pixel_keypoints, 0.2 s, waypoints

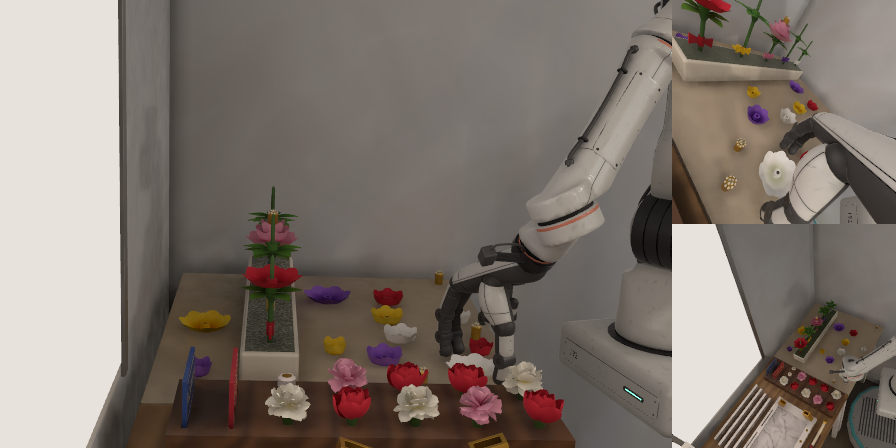R 211 203 1390, -5 97 24, -47 -24 85, 98, tips 21 6 177, 34 126 178, 9 126 178, -14 57 94, -30 55 84. Base. Camera 553, 5 -97 -24

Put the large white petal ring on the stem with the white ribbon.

R644588501663722499614679502t500500500i500500500m500500500r500500500l500500500 B500500500
